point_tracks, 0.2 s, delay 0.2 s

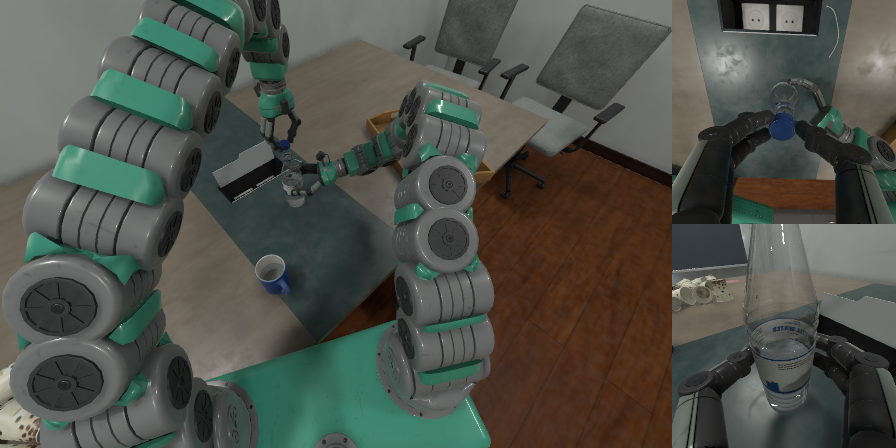R -138 -132 881, -95 30 11, -19 -80 56, 54, tips 0 -36 145, 12 35 146, -12 35 146. L -144 -229 744, 0 58 81, 74 -55 39, 23, tips 0 20 145, 12 -19 146, -12 -21 147. Camera 1481, 0 -58 -82
0: (327.5, 171.0, 0.868)
1: (294.2, 191.1, 0.860)
2: (291.8, 175.0, 0.902)
3: (0.000, -0.036, 0.145)
4: (0.012, 0.035, 0.146)
5: (-0.012, 0.035, 0.146)
10: (275.1, 98.8, 0.646)
11: (289.4, 136.9, 0.752)
12: (276.6, 143.6, 0.736)
13: (0.000, 0.020, 0.145)
14: (0.012, -0.019, 0.146)
15: (-0.012, -0.021, 0.147)

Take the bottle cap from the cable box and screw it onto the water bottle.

0: (327.4, 171.2, 0.869)
1: (293.9, 189.6, 0.865)
2: (292.0, 176.8, 0.898)
3: (0.000, -0.010, 0.137)
4: (0.012, 0.014, 0.141)
5: (-0.012, 0.014, 0.141)
10: (277.7, 104.7, 0.659)
11: (288.9, 142.6, 0.762)
12: (280.8, 146.9, 0.751)
13: (0.000, 0.012, 0.143)
14: (0.012, -0.013, 0.144)
15: (-0.012, -0.013, 0.145)
